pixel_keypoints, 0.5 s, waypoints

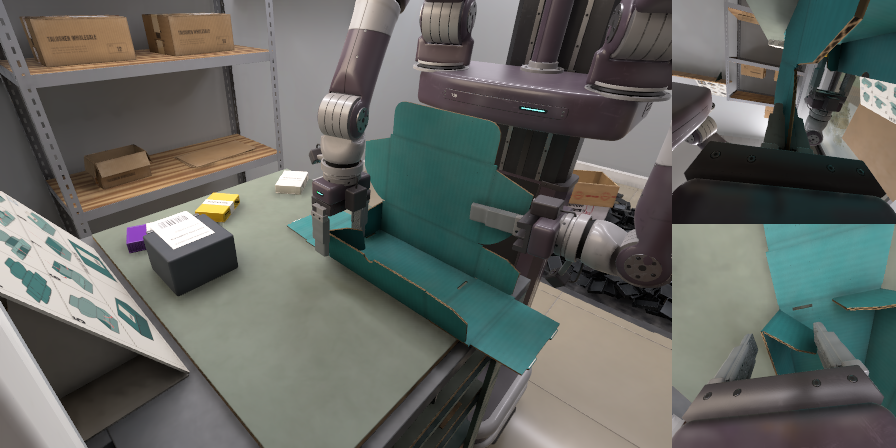R 9 26 696, -1 86 51, 74 -34 58, 80. L 240 -22 628, -73 -29 62, -68 38 -63, 7. Base. Camera 449, 1 -86 -51

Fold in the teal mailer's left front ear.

R505432498483536498524507498 L720515504639485506644479500 B500500500
